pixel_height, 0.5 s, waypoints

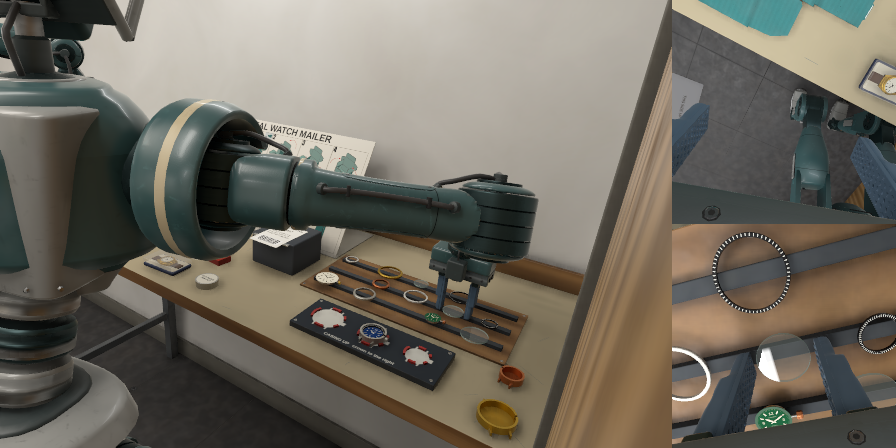R 262 461 768, 0 100 0, 83 0 -56, 46. L -520 262 946, 0 100 0, 95 0 -32, 110. Base. Camera 486, 2 37 93, 100 -7 0

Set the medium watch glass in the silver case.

R453307022499500501489 L080157224500500500500 B500500500
